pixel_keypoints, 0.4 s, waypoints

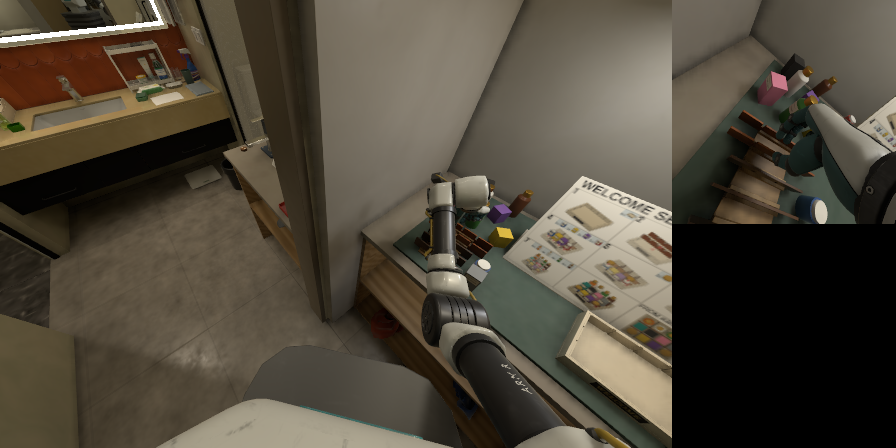R 401 -9 741, 1 65 76, 78 -48 41, 20, tips 15 29 124, 23 64 125, 6 64 125, -10 40 66, -21 39 59. Base. Camera 658, -1 -65 -76

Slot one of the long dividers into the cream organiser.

R629471553610513545619502549t500500500i501500500m500500500l500500500 B500500500
